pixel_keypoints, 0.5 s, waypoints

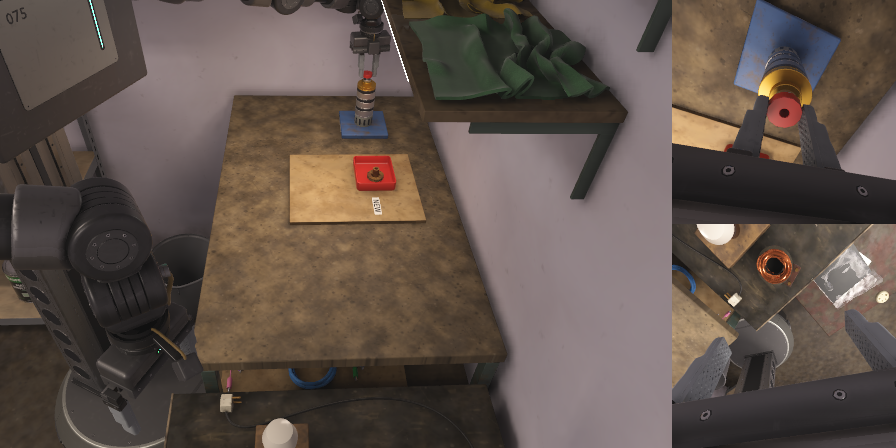R -234 218 700, -4 73 68, -42 61 -68, 110. L 96 -461 1586, -4 73 68, 97 -13 19, 30. Base. Camera 929, 4 -73 -68

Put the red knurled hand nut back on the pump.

R307662500 L534215501532275495528272507 B500500500
